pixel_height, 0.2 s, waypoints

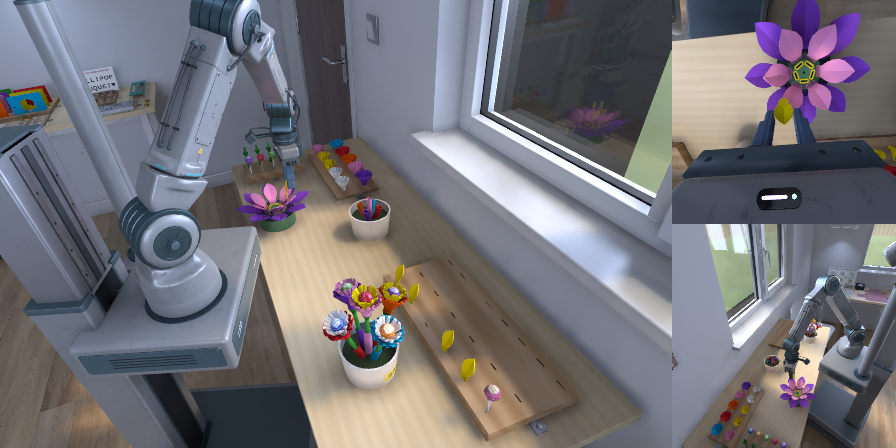R -183 578 1013, -5 100 -3, -33 1 94, 27. Base. Camera 704, -5 59 81, 100 9 0

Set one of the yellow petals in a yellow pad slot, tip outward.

R283181106501500500499 B500500500
